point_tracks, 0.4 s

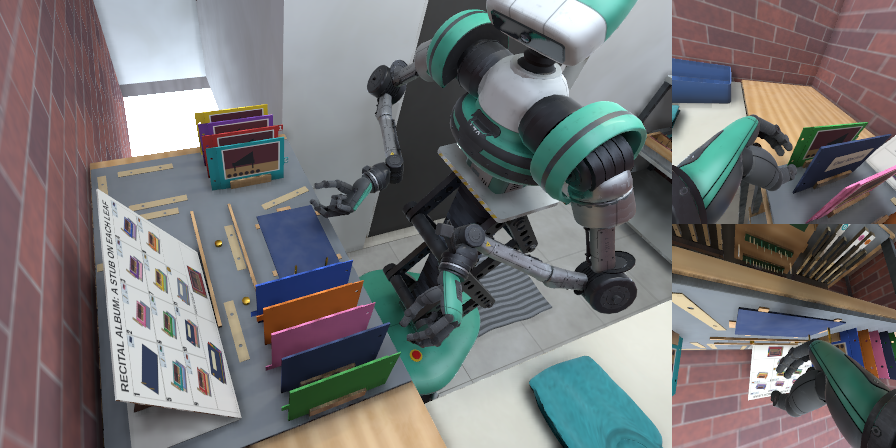R -46 -75 1064, -90 -14 -41, -21 97 13, 26, tips 15 26 125, 24 67 126, 6 67 125, -10 40 66, -21 39 60. L 147 207 818, -78 60 19, -35 -66 66, 20, tips 15 -29 125, 24 -64 126, 6 -65 125, -10 -40 66, -22 -39 59. Base. Camera 868, 11 -66 -74
0: (358.1, 201.1, 1.113)
1: (318.7, 184.9, 1.061)
2: (315.1, 202.6, 1.067)
3: (0.015, 0.026, 0.125)
4: (0.024, 0.067, 0.126)
5: (0.006, 0.067, 0.125)
6: (-0.010, 0.040, 0.066)
7: (-0.021, 0.039, 0.060)
10: (460.6, 293.7, 0.795)
11: (405.0, 320.0, 0.831)
12: (414.7, 337.1, 0.804)
13: (0.015, -0.029, 0.125)
14: (0.024, -0.064, 0.126)
15: (0.006, -0.065, 0.125)
16: (-0.010, -0.040, 0.066)
17: (-0.022, -0.039, 0.059)
base: (0.000, 0.000, 0.000)

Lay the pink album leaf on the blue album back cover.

0: (356.7, 194.7, 1.130)
1: (325.7, 178.5, 1.047)
2: (317.3, 193.0, 1.067)
10: (438.4, 276.0, 0.838)
11: (382.0, 297.3, 0.852)
12: (391.3, 313.7, 0.828)
